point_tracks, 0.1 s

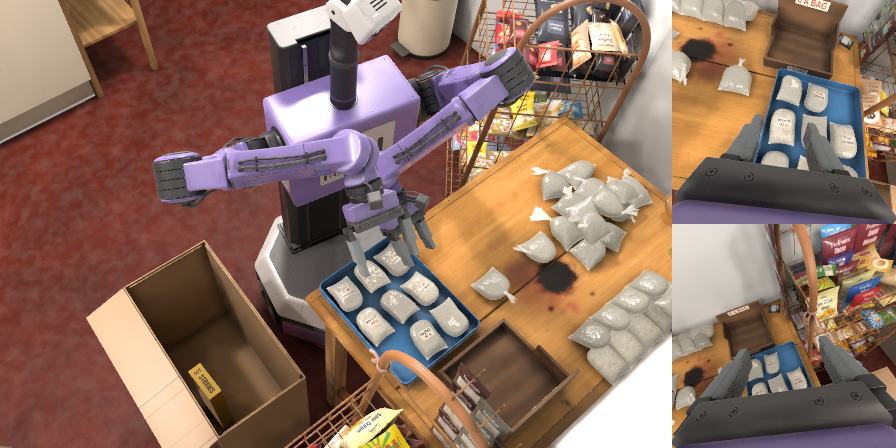R 98 65 1237, 32 92 21, -90 37 -24, 94. L 184 63 1482, 45 83 34, -75 56 -36, 58. Base. Camera 2178, 1 -53 -85
0: (367.2, 198.2, 1.212)
1: (413.8, 246.3, 1.251)
2: (360.2, 269.6, 1.224)
10: (394.7, 206.4, 1.441)
11: (404.9, 261.1, 1.468)
12: (429.4, 241.2, 1.496)
base: (0.000, 0.000, 0.000)

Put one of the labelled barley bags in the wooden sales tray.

0: (367.2, 198.4, 1.212)
1: (413.7, 246.5, 1.251)
2: (360.2, 269.8, 1.224)
10: (395.8, 210.2, 1.447)
11: (405.6, 264.8, 1.473)
12: (430.2, 245.0, 1.501)
